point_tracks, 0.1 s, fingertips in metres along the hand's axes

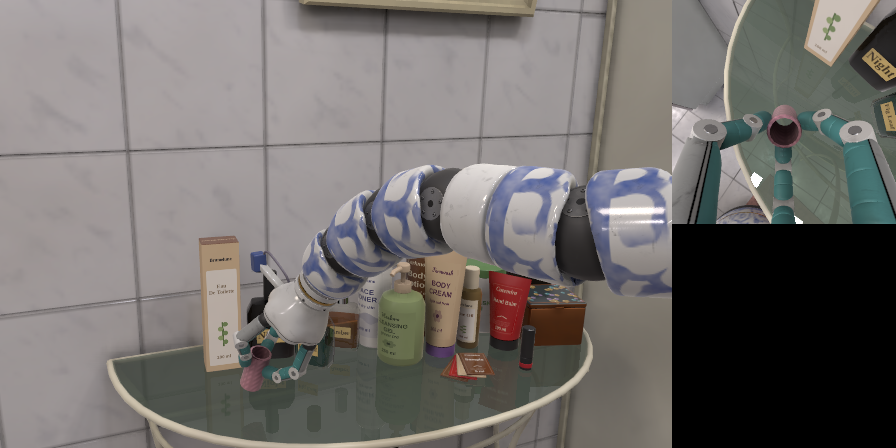R -105 191 859, -51 68 52, 81 18 56, 25, tips 0 -22 146, 19 12 146, -16 8 144. Camera 1238, 1 -97 -25
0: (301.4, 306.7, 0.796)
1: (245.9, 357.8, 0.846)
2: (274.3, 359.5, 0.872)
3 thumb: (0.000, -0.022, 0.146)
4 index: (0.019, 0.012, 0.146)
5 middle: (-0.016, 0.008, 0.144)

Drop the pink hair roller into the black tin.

0: (305.2, 289.3, 0.786)
1: (253.9, 342.6, 0.840)
2: (273.1, 344.1, 0.857)
3 thumb: (0.000, -0.013, 0.142)
4 index: (0.007, 0.003, 0.139)
5 middle: (-0.008, 0.005, 0.141)
